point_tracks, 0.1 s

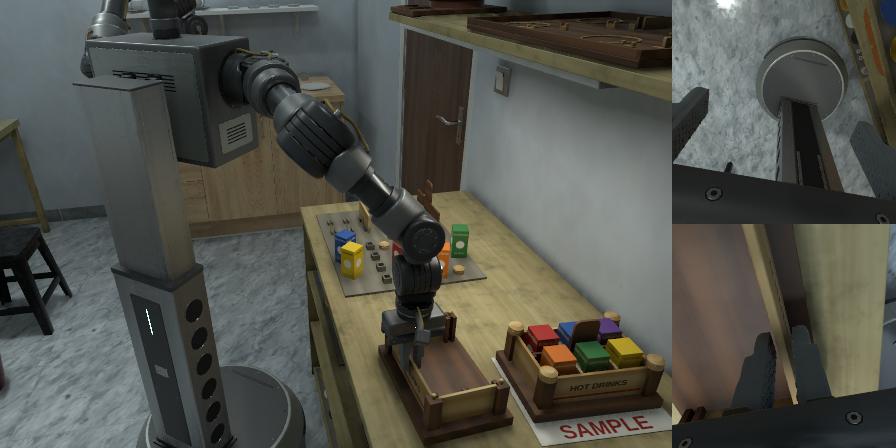R 147 272 975, 2 89 46, -97 14 -22, 15. L -420 -398 1569, 3 89 46, 88 19 -43, 110. Base. Camera 770, -2 -89 -46
0: (412.8, 312.0, 0.920)
1: (418.0, 359.6, 0.978)
2: (401.5, 363.1, 0.971)
10: (196.0, 57.3, 1.514)
11: (217.9, 98.7, 1.541)
12: (186.5, 95.2, 1.597)
base: (0.000, 0.000, 0.000)

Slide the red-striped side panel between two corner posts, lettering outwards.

0: (413.1, 312.2, 0.919)
1: (419.5, 359.6, 0.978)
2: (400.5, 363.6, 0.970)
10: (196.1, 57.2, 1.514)
11: (218.0, 98.6, 1.541)
12: (186.5, 95.1, 1.597)
